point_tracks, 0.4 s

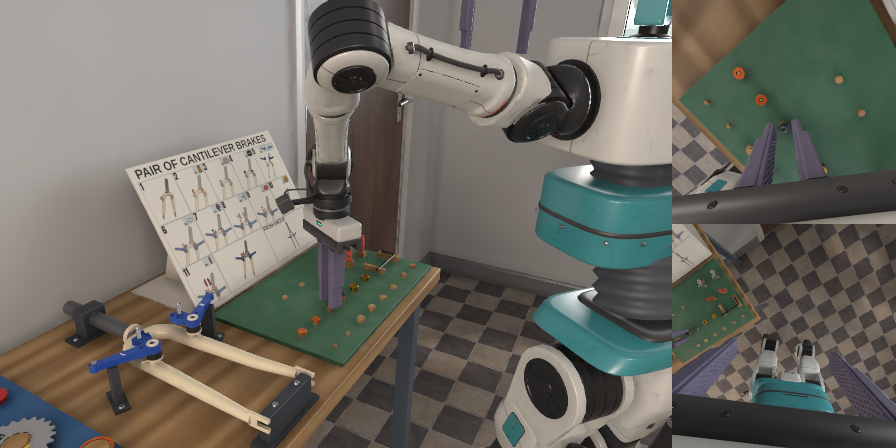R 325 -361 1033, -1 93 37, 94 -12 32, 128. L -10 136 937, -1 93 37, -50 -32 80, 23. Base. Camera 513, 1 -93 -37
0: (501.3, -18.0, 0.989)
1: (462.5, 46.8, 1.009)
2: (523.0, 46.6, 1.057)
10: (330.0, 236.6, 0.893)
11: (323.9, 291.1, 0.954)
12: (335.2, 301.1, 0.920)
base: (0.000, 0.000, 0.000)

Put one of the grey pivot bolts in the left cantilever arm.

0: (501.4, -18.0, 0.989)
1: (462.6, 46.8, 1.009)
2: (523.1, 46.6, 1.057)
10: (329.7, 238.0, 0.894)
11: (326.6, 294.9, 0.946)
12: (331.9, 299.6, 0.930)
